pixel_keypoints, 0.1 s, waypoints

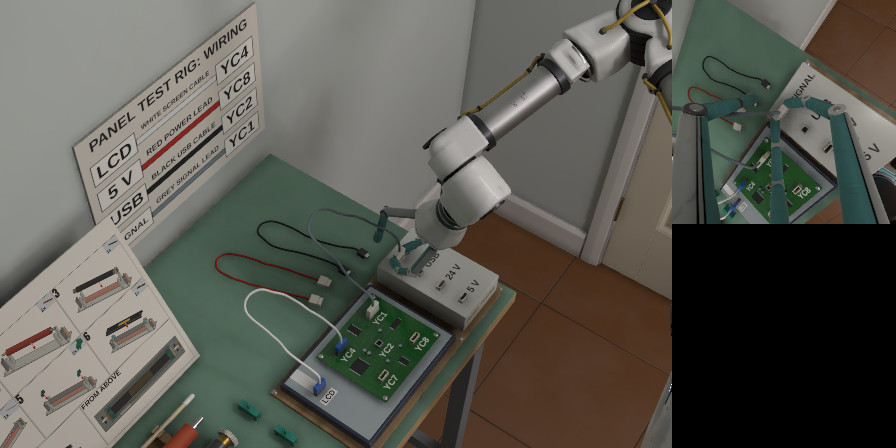R 114 57 1716, -32 36 87, 77 64 2, 45, tips 0 -51 199, 18 -5 199, -14 -8 196. Base. Camera 1437, 0 -63 -78

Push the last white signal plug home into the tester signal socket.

R593517505555541505577568504t500500500i472499491m527503492 B500499500
